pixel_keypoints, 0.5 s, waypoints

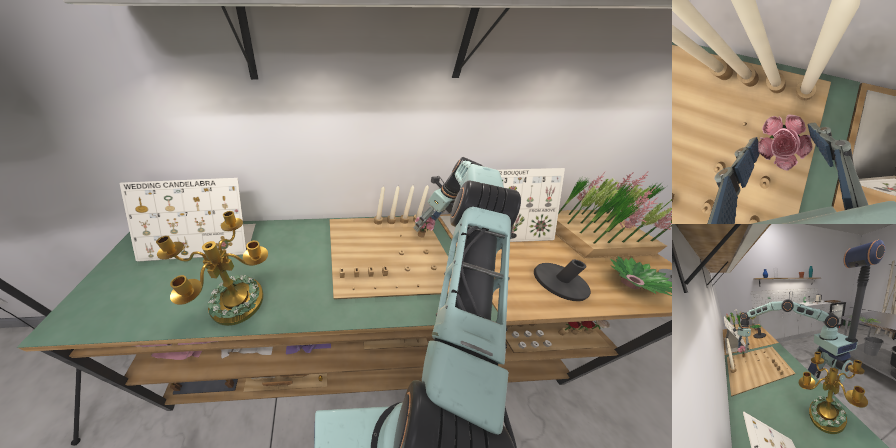R 373 -4 932, -14 59 79, 84 -35 41, 82. Base. Camera 676, 0 -77 -64

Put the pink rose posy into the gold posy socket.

R604457472582493478596482473
